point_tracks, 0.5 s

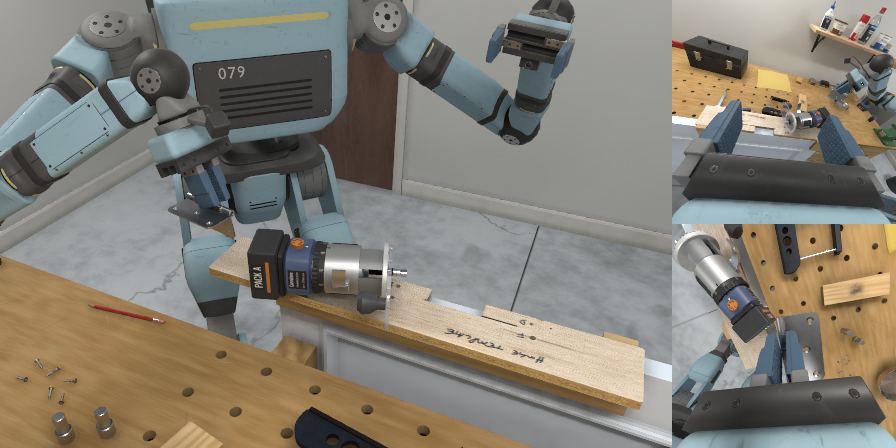R -176 -40 809, 34 90 28, -59 43 -69, 10. L 299 -266 901, -49 58 -65, -87 -33 36, 94. Camera 1574, 0 -84 -54
0: (176.2, 114.7, 0.775)
1: (218.8, 191.0, 0.819)
2: (203.5, 199.3, 0.799)
10: (542.9, 28.0, 0.979)
11: (489.0, 47.3, 0.921)
12: (560.3, 63.9, 0.881)

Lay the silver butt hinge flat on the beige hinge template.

0: (266.7, 115.8, 0.758)
1: (305.0, 193.6, 0.801)
2: (296.4, 199.8, 0.786)
10: (543.0, 28.0, 0.979)
11: (489.1, 47.3, 0.922)
12: (560.4, 63.8, 0.881)
